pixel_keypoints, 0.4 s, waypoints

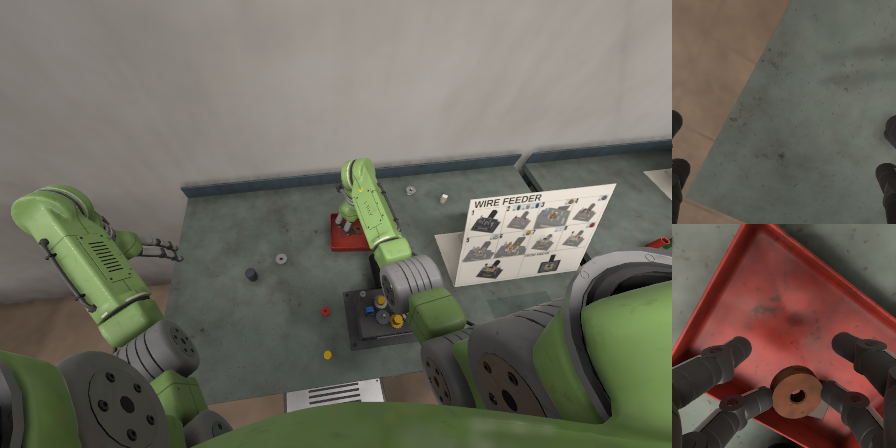R 57 6 893, 0 52 85, 79 -52 32, 52, tips 18 -28 148, 18 40 151, -18 33 150, -18 -15 144. L -472 112 660, 0 53 85, 80 -51 32, 126, tips 18 74 147, 18 -74 147, -18 -74 147, -18 74 147. Base. Head -8 58. Camera 825, 0 -53 -85

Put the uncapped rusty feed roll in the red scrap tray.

R518470501508509503523494499t500502499i500492498m500487498r500512495 L276533500340542500280591500 B500500500 E499499
